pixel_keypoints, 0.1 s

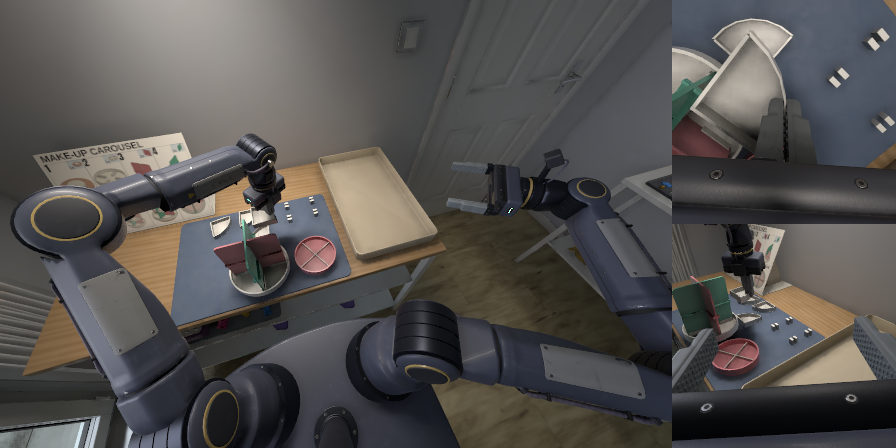R 278 -94 522, -93 -20 32, 34 -79 50, 110. L -206 -43 698, -12 52 84, 58 -66 49, 1. Base. Camera 688, 0 -59 -81

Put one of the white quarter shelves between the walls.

R678451499615470499619411499 L430455463438491465435494471
